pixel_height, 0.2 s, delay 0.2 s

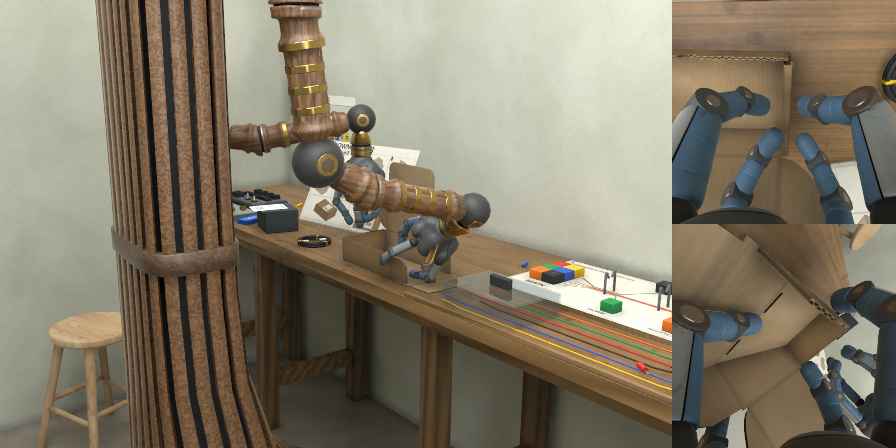R 183 543 1892, -47 58 66, -28 -81 51, 66, tips 0 -44 176, 75 0 179, 0 42 179, -96 -4 179. L 67 481 2070, 0 100 0, -98 0 19, 27, tips 0 33 179, 33 0 179, 0 -14 170, -33 0 179. Base. Camera 594, 0 23 97, 100 1 0

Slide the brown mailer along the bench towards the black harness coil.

R407258044501500501526t500474505i500500500m500500500r500500500 L361223110489499498504t500493500i493500500m500489509r507500500 B500500500
